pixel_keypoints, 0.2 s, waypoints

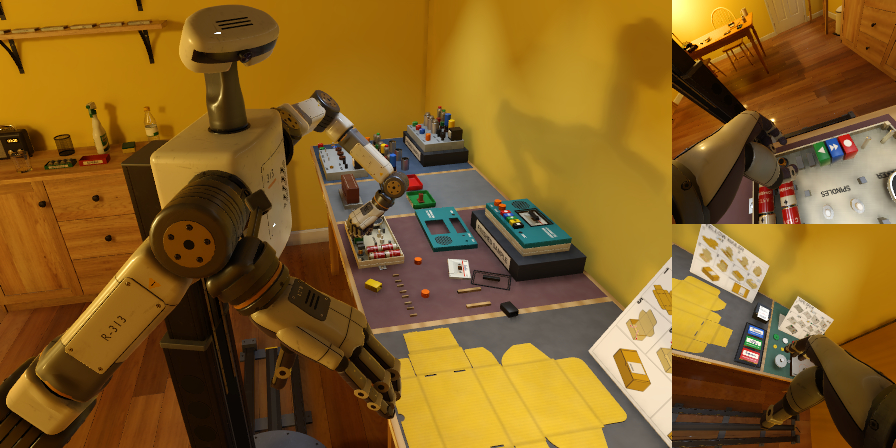R -3 169 524, 5 88 48, 99 3 -16, 96, tips 15 -12 123, 21 106 124, 4 106 125, -13 107 122, -28 104 102. L 80 32 1623, 0 71 71, 95 -22 21, 20, tips 15 -22 125, 15 -72 125, 6 -43 74, -10 -40 66, -22 -39 60. Base. Camera 891, -5 -88 -48

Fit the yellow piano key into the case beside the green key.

R489600500 L521476496529523479520528478t500499500i500500500m500500500r500500500l500500500 B500500500
